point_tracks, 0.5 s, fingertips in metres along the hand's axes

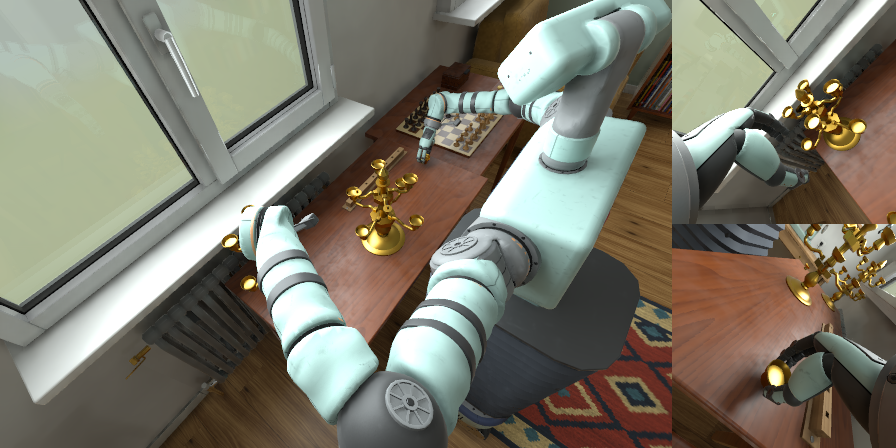R 349 -261 1262, 11 61 79, -63 66 -42, 31, tips 13 17 104, 20 60 105, 6 60 105. L -143 67 650, 11 61 79, 76 46 -46, 53, tips 13 -6 104, 20 -72 105, 6 -72 105. Base. Camera 909, -11 -61 -79
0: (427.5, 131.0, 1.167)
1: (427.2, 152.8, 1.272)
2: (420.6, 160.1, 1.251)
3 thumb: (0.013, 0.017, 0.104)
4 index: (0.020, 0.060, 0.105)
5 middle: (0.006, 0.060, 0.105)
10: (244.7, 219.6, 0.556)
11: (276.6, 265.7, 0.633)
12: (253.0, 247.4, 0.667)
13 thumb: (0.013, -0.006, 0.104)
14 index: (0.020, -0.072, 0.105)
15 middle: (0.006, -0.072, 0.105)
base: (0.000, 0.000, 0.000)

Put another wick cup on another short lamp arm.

0: (428.1, 126.2, 1.151)
1: (426.8, 149.8, 1.253)
2: (422.2, 155.0, 1.238)
3 thumb: (0.013, 0.028, 0.102)
4 index: (0.019, 0.055, 0.104)
5 middle: (0.006, 0.055, 0.103)
10: (244.8, 219.8, 0.555)
11: (276.6, 265.7, 0.633)
12: (253.0, 247.5, 0.666)
15 middle: (0.006, -0.071, 0.105)
